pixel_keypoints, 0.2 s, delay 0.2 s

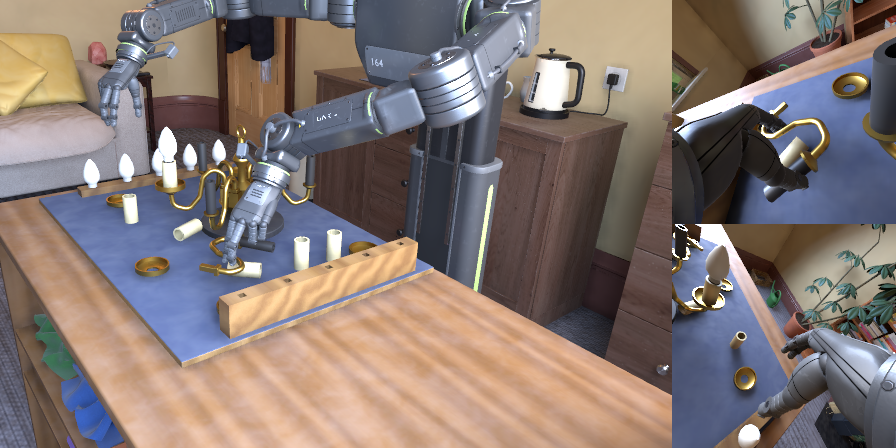R -448 -229 1279, -4 92 40, -38 35 -85, 73, tips 12 -3 105, 20 82 106, 5 82 105, -8 34 56, -18 32 50. L -161 39 1036, -17 86 48, 36 -40 84, 70, tips 12 0 105, 20 -82 106, 6 -84 105, -9 -35 48, -18 -35 43. Base. Camera 521, 4 -92 -40

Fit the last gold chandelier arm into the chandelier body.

R284252500305332502273346498t500499500m500501500l500500500 L413434497417514492395541504t501477499i500510502m499512500r500499499l500500500 B500500500
